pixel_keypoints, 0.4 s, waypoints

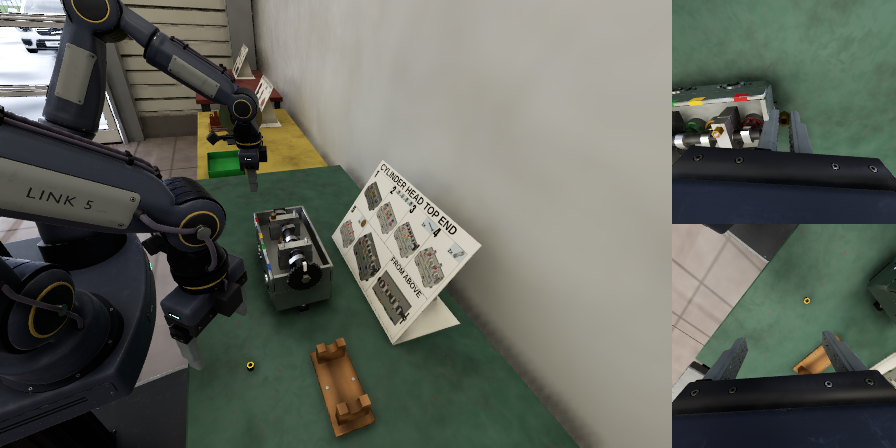R -181 169 477, -5 81 58, 37 -52 77, 93. L -237 -110 876, -5 81 58, -17 -58 80, 12. Base. Camera 629, 5 -81 -58

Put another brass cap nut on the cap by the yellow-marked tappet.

R369579500358707500406620500 L445385434446446433448451446
